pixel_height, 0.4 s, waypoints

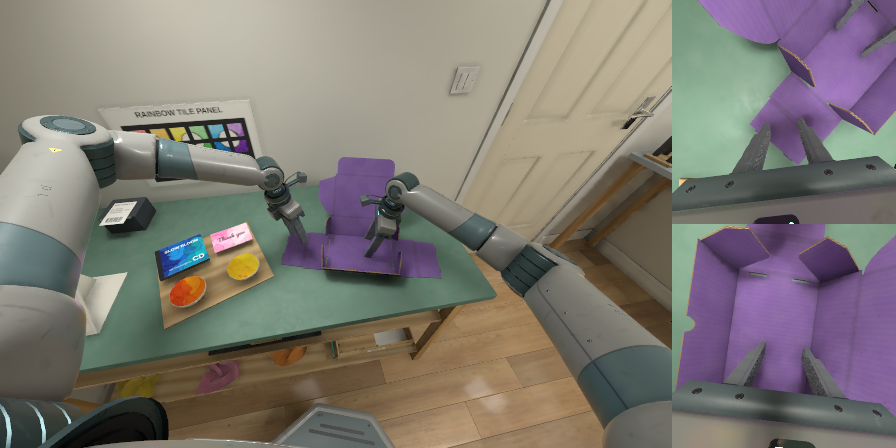R 112 640 518, -25 97 3, 11 0 99, 67. L -126 606 533, 19 98 5, 69 -10 -71, 50. Base. Head 9 46. Camera 657, 0 72 69, 100 0 0

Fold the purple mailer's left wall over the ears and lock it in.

R367246008500500500499 L296237045492460507517 B500500500 E499500
